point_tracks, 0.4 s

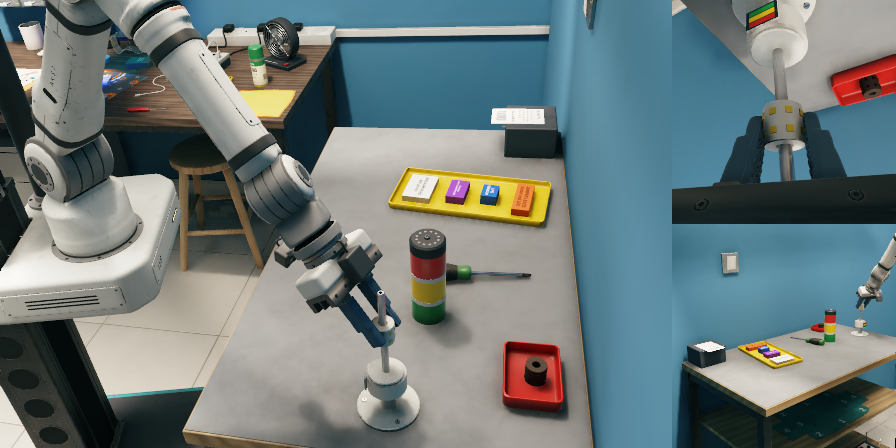R 61 135 844, 59 80 15, 56 -53 64, 29. Camera 748, -9 -82 -57
0: (327.4, 254.3, 0.826)
1: (372.0, 339.3, 0.828)
2: (391.2, 315.5, 0.859)

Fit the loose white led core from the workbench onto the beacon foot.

0: (329.8, 260.7, 0.834)
1: (373.4, 344.7, 0.837)
2: (391.0, 323.2, 0.866)
